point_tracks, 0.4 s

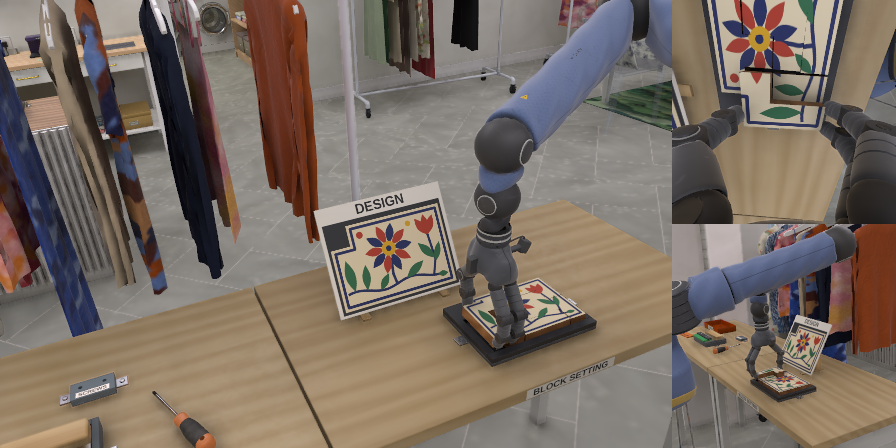R 290 180 1098, 6 86 51, 37 45 -81, 101, tips 0 -63 177, 15 61 178, -15 61 178. Base. Camera 764, -8 -88 -48
0: (489.7, 265.3, 1.037)
1: (467.3, 298.5, 1.147)
2: (504.2, 335.3, 1.049)
3: (0.000, -0.063, 0.177)
4: (0.015, 0.061, 0.178)
5: (-0.015, 0.061, 0.178)
base: (0.000, 0.000, 0.000)

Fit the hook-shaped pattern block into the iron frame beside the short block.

0: (492.5, 269.2, 1.039)
1: (471.3, 303.2, 1.144)
2: (503.6, 336.3, 1.059)
3: (0.000, -0.051, 0.177)
4: (0.015, 0.051, 0.178)
5: (-0.015, 0.051, 0.178)
